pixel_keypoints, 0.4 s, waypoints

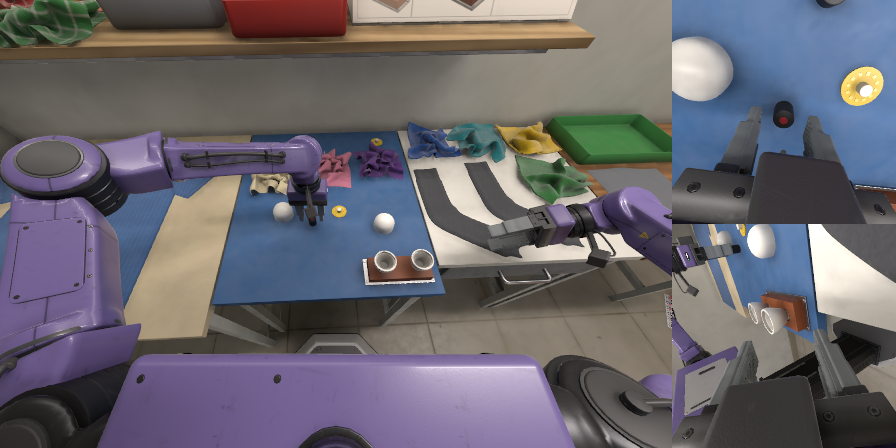R 364 32 513, -87 27 42, 50 47 73, 60. L -69 -25 636, 0 55 84, 100 0 0, 45. Base. Head 0 57. Camera 566, 0 -54 -84

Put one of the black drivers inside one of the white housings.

R724499500657508500656530500 L470448520486489517464489518 B500500499 E501500
